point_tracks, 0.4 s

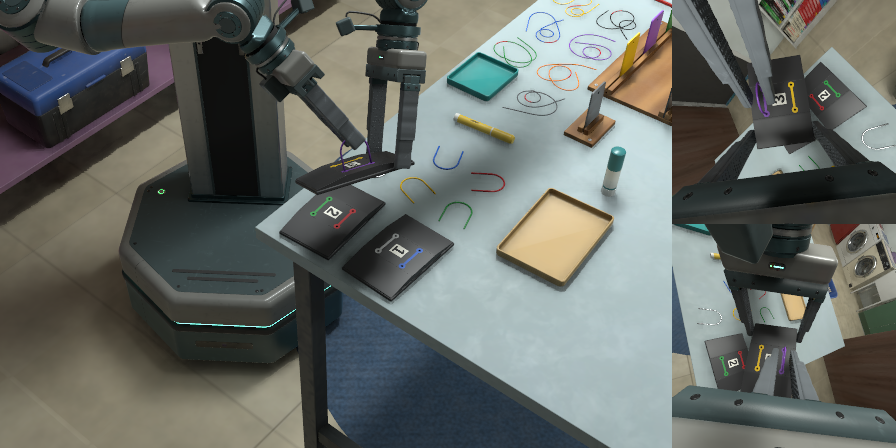R 23 -131 1459, 64 65 40, 34 22 -91, 20. L 82 -108 1514, -7 98 20, -34 -21 92, 104. Camera 1159, -1 -70 -71
0: (298.5, 80.4, 1.412)
1: (345.6, 134.9, 1.478)
2: (355.0, 138.6, 1.441)
10: (393.1, 77.8, 1.490)
11: (372.1, 148.9, 1.571)
12: (402.9, 160.3, 1.457)

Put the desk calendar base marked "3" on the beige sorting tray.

0: (282.2, 65.4, 1.399)
1: (330.5, 121.0, 1.465)
2: (339.7, 124.3, 1.428)
10: (396.3, 77.6, 1.490)
11: (376.1, 149.0, 1.567)
12: (405.2, 159.7, 1.462)
